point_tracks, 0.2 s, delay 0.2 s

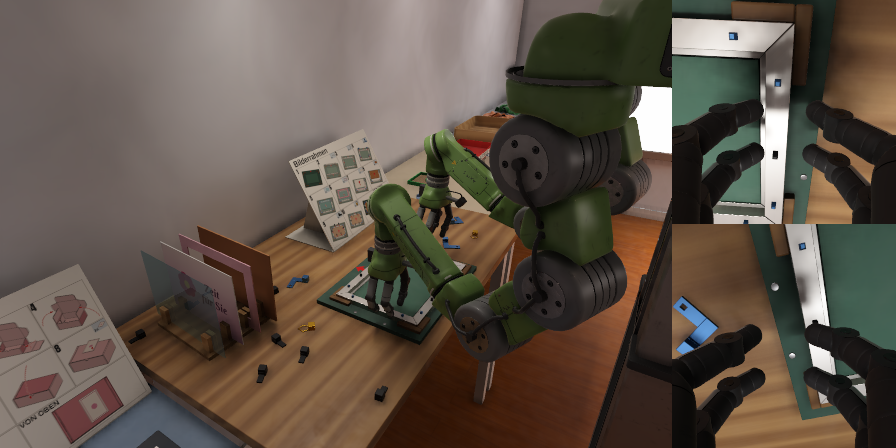R 273 27 1252, 0 90 45, -73 31 -61, 30, tips 19 -23 146, 18 23 147, -18 23 146, -18 -23 146. L 120 182 1012, 5 88 47, -56 42 -72, 29, tips 19 23 147, 18 -23 147, -18 -23 146, -18 23 147. Base. Camera 668, -3 -90 -44
0: (435.3, 193.4, 1.198)
1: (436.3, 229.8, 1.267)
2: (425.9, 235.4, 1.236)
3: (0.019, -0.023, 0.146)
4: (0.018, 0.023, 0.147)
5: (-0.018, 0.023, 0.146)
6: (-0.018, -0.023, 0.146)
10: (387.5, 258.4, 0.955)
11: (382.1, 308.5, 0.994)
12: (392.3, 296.7, 1.029)
13: (0.019, 0.023, 0.147)
14: (0.018, -0.023, 0.147)
15: (-0.018, -0.023, 0.146)
16: (-0.018, 0.023, 0.147)
base: (0.000, 0.000, 0.000)

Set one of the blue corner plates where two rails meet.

0: (446.8, 184.8, 1.262)
1: (450.3, 220.1, 1.327)
2: (434.1, 221.3, 1.322)
3: (0.019, -0.022, 0.146)
10: (360.9, 261.3, 0.887)
11: (358.5, 315.7, 0.924)
12: (365.3, 301.5, 0.964)
13: (0.019, 0.022, 0.147)
14: (0.018, -0.022, 0.147)
16: (-0.018, 0.022, 0.146)
